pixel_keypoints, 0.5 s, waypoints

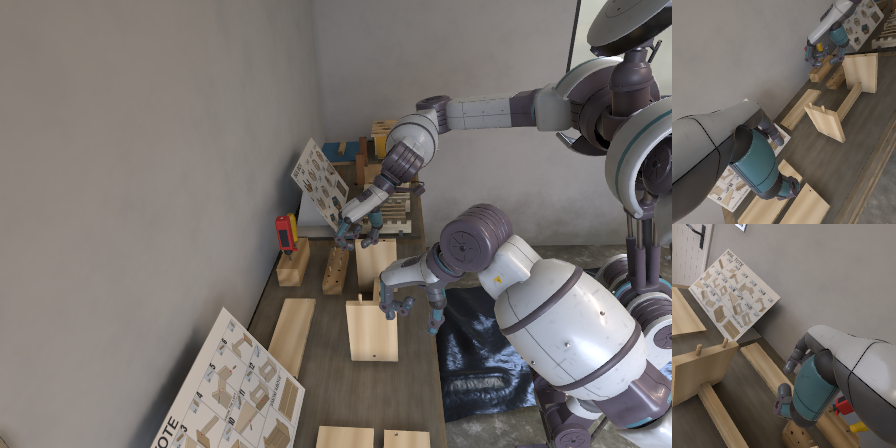R 55 63 1142, -5 89 45, -94 10 -32, 7, tips 24 38 134, 26 78 136, 9 54 92. L 139 177 815, 9 87 49, 83 20 -51, 41, tips 22 -16 154, 22 -100 155, 9 -54 93. Base. Camera 1704, -9 -87 -49

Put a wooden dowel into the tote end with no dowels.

R509457599512513595502516591t500500500i500500500m500500500 L572561501589648498557632502t500500500i500500500m500500500
